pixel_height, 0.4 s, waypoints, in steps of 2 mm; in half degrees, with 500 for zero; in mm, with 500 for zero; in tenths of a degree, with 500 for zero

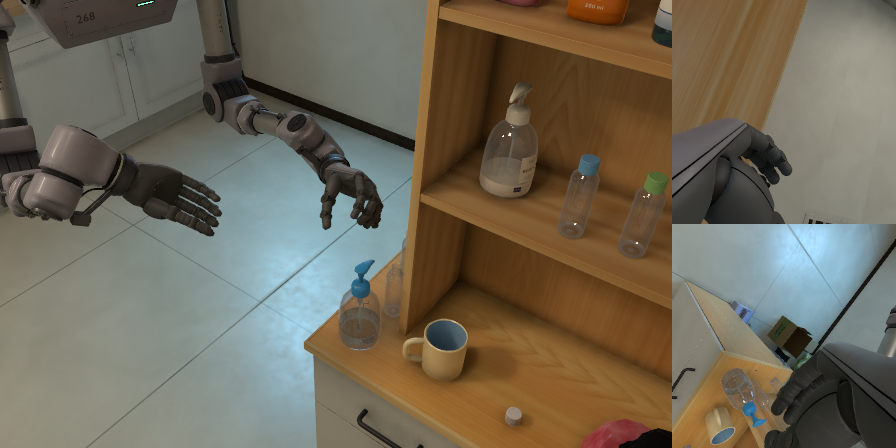R -209 637 786, 88 35 -32, 3 62 78, 14, tips 15 32 124, 22 61 126, 5 61 125, -12 62 122, -31 63 109. L 10 697 883, -18 32 -93, -80 51 33, 52, tips 15 -14 124, 23 -80 125, 5 -81 125, -14 -80 122, -35 -81 110. Base. Camera 1837, 0 63 78, 100 0 0

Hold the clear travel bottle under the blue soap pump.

R237231592548543502501i500500500m500500500r500500500l501500500 L354217564484478511501t500500500i500500500m500500500r500500500l500500500 B500500500
